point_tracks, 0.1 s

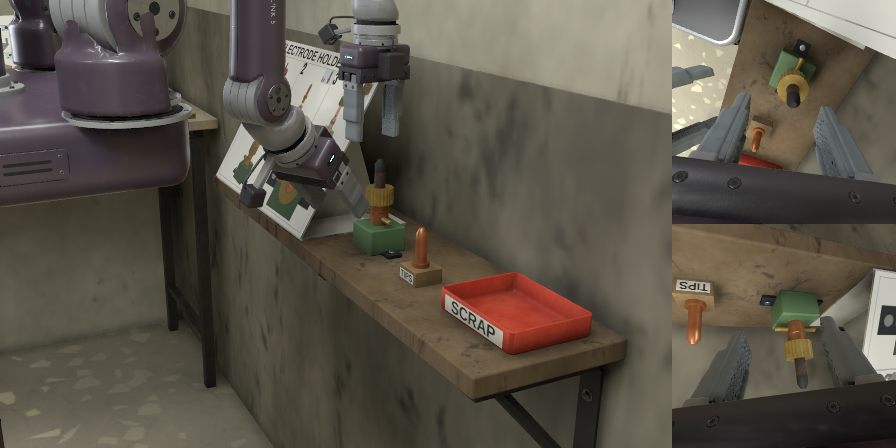R 2 -32 1146, 43 54 73, -79 -18 59, 65. L 53 -137 1208, -2 95 30, 78 -17 60, 60. Base. Camera 438, 0 -95 -32
0: (296.4, 148.0, 1.059)
1: (361.0, 205.3, 1.121)
2: (312.8, 195.4, 1.171)
10: (374.5, 45.4, 1.171)
11: (391.8, 126.1, 1.232)
12: (350.5, 131.9, 1.184)
base: (0.000, 0.000, 0.000)

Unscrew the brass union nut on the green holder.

0: (298.3, 155.9, 1.059)
1: (362.4, 208.4, 1.128)
2: (312.8, 198.0, 1.175)
10: (381.0, 46.8, 1.172)
11: (401.1, 126.9, 1.231)
12: (357.1, 133.3, 1.189)
